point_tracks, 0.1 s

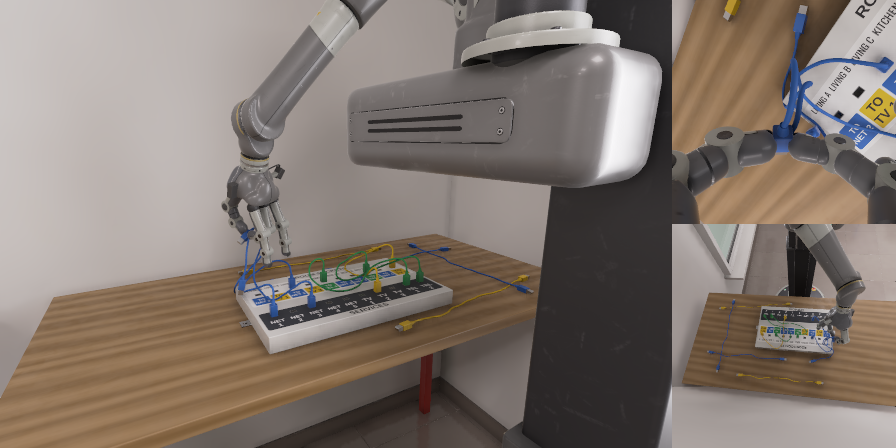R -208 25 884, -20 83 52, 80 44 -40, 8, tips 0 -18 158, 30 95 176, 0 13 160, -30 94 176. Base. Camera 404, -1 -97 -23
0: (250.8, 188.9, 0.822)
1: (242.4, 231.0, 0.890)
2: (250.8, 236.3, 0.879)
3: (0.000, -0.018, 0.158)
4: (0.030, 0.095, 0.176)
5: (0.000, 0.013, 0.160)
6: (-0.030, 0.094, 0.176)
base: (0.000, 0.000, 0.000)

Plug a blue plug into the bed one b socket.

0: (276.3, 190.3, 0.830)
1: (269.6, 230.1, 0.905)
2: (277.0, 233.0, 0.901)
3: (0.000, 0.000, 0.147)
5: (0.000, -0.015, 0.140)
